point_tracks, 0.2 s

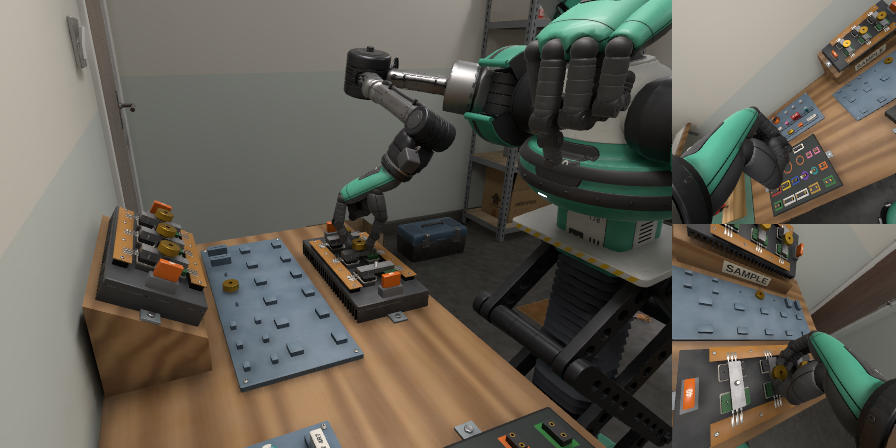R 41 29 765, 0 93 38, -96 -11 25, 18, tips 14 29 124, 23 63 125, 6 62 124, -10 43 56, -22 42 51. L 182 -59 360, 0 93 38, 93 -14 35, 0, tips 21 -44 81, 17 -48 125, 6 -43 74, -10 -40 66, -22 -38 60. Base. Camera 387, 0 -93 -38
0: (360.0, 172.7, 0.720)
1: (368.9, 240.6, 0.760)
2: (347.7, 238.1, 0.770)
3: (0.014, 0.029, 0.124)
4: (0.023, 0.063, 0.125)
5: (0.006, 0.062, 0.124)
6: (-0.010, 0.043, 0.056)
7: (-0.022, 0.042, 0.051)
10: (587.8, -14.2, 0.315)
11: (565.2, 149.9, 0.363)
12: (546.9, 152.0, 0.356)
13: (0.021, -0.044, 0.081)
14: (0.017, -0.048, 0.125)
15: (0.006, -0.043, 0.074)
16: (-0.010, -0.040, 0.066)
17: (-0.022, -0.038, 0.060)
base: (0.000, 0.000, 0.000)

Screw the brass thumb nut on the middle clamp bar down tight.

0: (360.0, 173.0, 0.718)
1: (363.6, 241.4, 0.757)
2: (353.6, 237.5, 0.772)
3: (0.018, 0.045, 0.119)
4: (0.022, 0.056, 0.123)
5: (0.006, 0.056, 0.122)
10: (587.2, -13.9, 0.315)
11: (564.7, 150.2, 0.364)
12: (546.4, 152.2, 0.357)
13: (0.021, -0.044, 0.080)
